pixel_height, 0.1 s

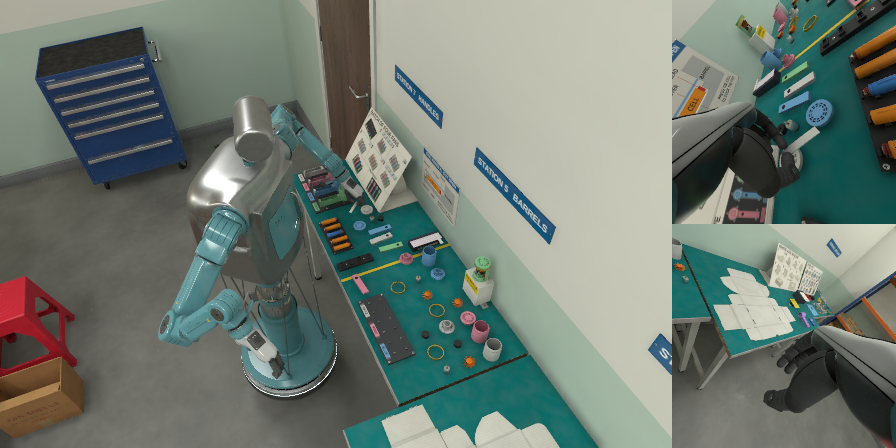R -266 1206 664, 1 100 0, 74 -1 -67, 38, tips 15 20 125, 21 73 125, 4 73 125. L -15 1474 1567, 10 99 12, -81 1 58, 1, tips 18 -34 106, 19 -56 108, 7 -44 66. Base. Camera 1536, -5 71 70, 100 7 0

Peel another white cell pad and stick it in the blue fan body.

R270363330500500500501t500499500 L350200062502511499499t500496498i501504498m500500500 B500500500
